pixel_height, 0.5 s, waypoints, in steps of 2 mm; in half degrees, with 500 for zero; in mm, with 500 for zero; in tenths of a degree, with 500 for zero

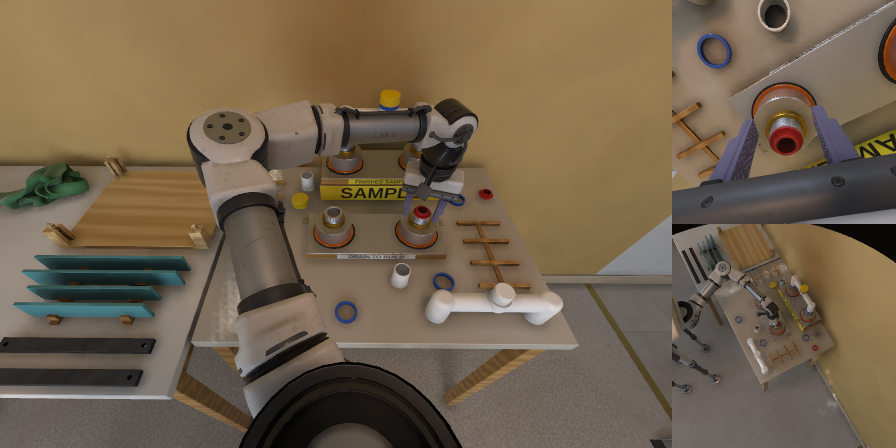R 195 479 455, -1 100 1, -96 -1 28, 56. Base. Camera 1421, 0 75 66, 100 0 0

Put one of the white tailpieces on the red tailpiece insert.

R406253452499475500500 B500500500
